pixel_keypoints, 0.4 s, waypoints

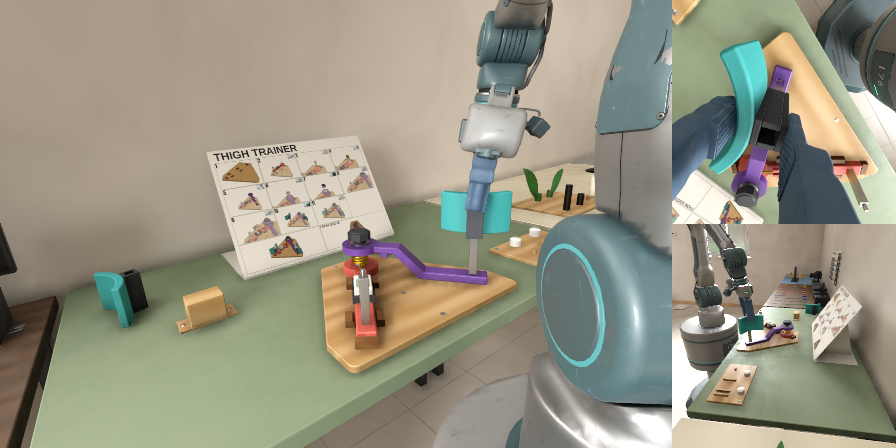R 237 -35 591, -6 94 34, -35 30 -89, 41. Base. Camera 321, -7 -95 -29

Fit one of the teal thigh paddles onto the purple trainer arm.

R651399521637496512637509528 B500500500
